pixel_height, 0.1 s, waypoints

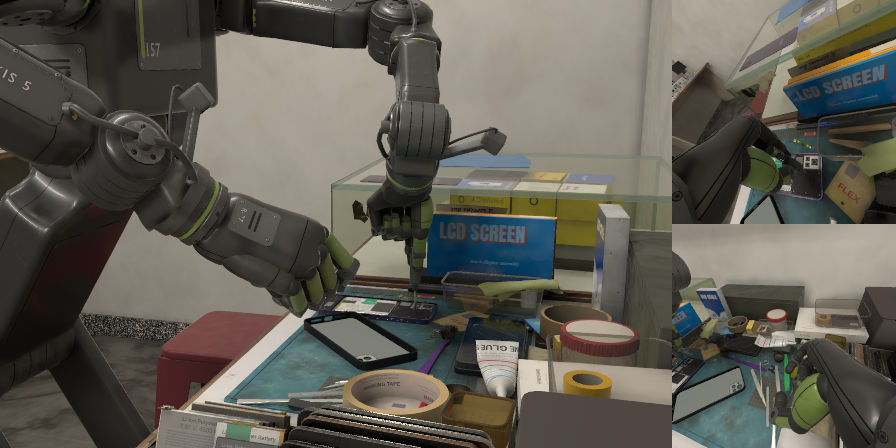R -31 214 699, 20 76 61, 95 0 -30, 16, tips 17 25 107, 17 69 108, 6 44 74, -10 40 66, -21 39 59. L 104 265 1007, 7 100 7, 19 5 -98, 1, tips 17 -34 124, 16 -56 126, 6 -45 62, -10 -44 55, -20 -38 54. Base. Camera 349, 0 21 98, 100 1 0

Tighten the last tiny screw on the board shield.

R305288136500500501501t500499500i500501500m500501499l500500500 L412260081500499500499t501482494i504519492r500500500l501499499 B499500500
